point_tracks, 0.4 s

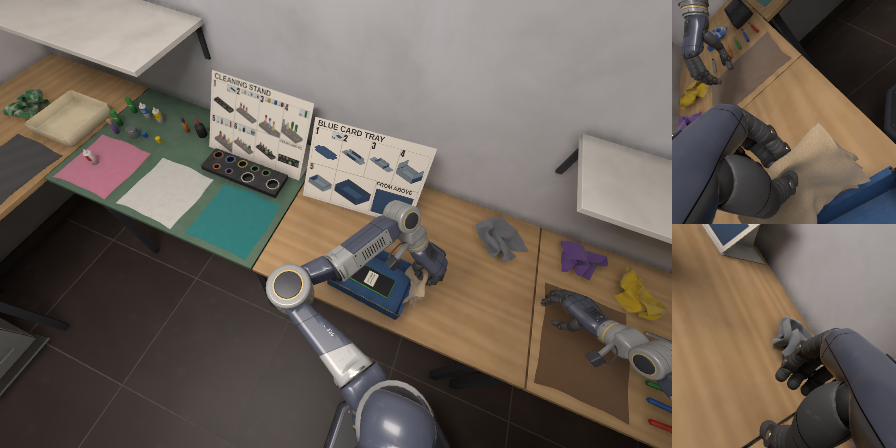R 609 251 883, -10 32 94, -27 -92 28, 40, tips 15 20 124, 21 74 125, 4 74 125, -12 75 122, -27 76 109. L 240 150 870, -2 52 85, -88 -42 23, 0, tips 16 -44 122, 21 -59 125, 4 -58 125, -13 -54 122, -28 -57 109. Base. Camera 1004, 5 -50 -86
0: (587.2, 309.3, 0.770)
1: (555.5, 322.5, 0.874)
2: (545.6, 301.3, 0.891)
3: (0.015, 0.020, 0.124)
4: (0.021, 0.074, 0.125)
5: (0.004, 0.074, 0.125)
6: (-0.012, 0.075, 0.122)
7: (-0.027, 0.076, 0.109)
10: (433.9, 258.5, 0.768)
11: (417.8, 275.1, 0.872)
12: (424.5, 278.4, 0.868)
13: (0.016, -0.044, 0.122)
14: (0.021, -0.059, 0.125)
15: (0.004, -0.058, 0.125)
16: (-0.013, -0.054, 0.122)
17: (-0.028, -0.057, 0.109)
base: (0.000, 0.000, 0.000)

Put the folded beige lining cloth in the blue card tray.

0: (587.2, 309.4, 0.770)
1: (555.5, 322.6, 0.874)
2: (545.6, 301.3, 0.891)
6: (-0.012, 0.074, 0.122)
10: (431.6, 257.1, 0.769)
11: (415.6, 273.9, 0.874)
12: (422.4, 277.4, 0.869)
13: (0.017, -0.054, 0.117)
14: (0.020, -0.050, 0.122)
15: (0.004, -0.053, 0.123)
